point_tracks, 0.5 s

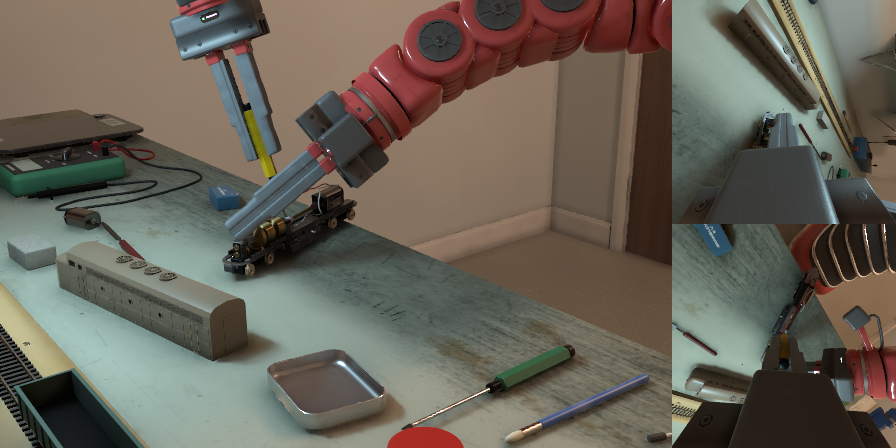R -73 -77 819, 31 94 16, 93 -27 -24, 10. L -84 1 751, -76 65 -7, -64 -76 -14, 0. Camera 1140, -3 -95 -32
0: (218.3, 23.4, 0.800)
1: (246.1, 148.5, 0.823)
2: (274.2, 139.4, 0.816)
10: (342.9, 137.3, 0.760)
11: (233.2, 215.2, 0.750)
12: (247.8, 232.3, 0.753)

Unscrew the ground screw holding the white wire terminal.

0: (218.0, 27.3, 0.799)
1: (250.4, 151.0, 0.821)
2: (269.6, 144.8, 0.816)
10: (342.7, 138.4, 0.760)
11: (233.3, 216.6, 0.751)
12: (248.0, 233.6, 0.753)
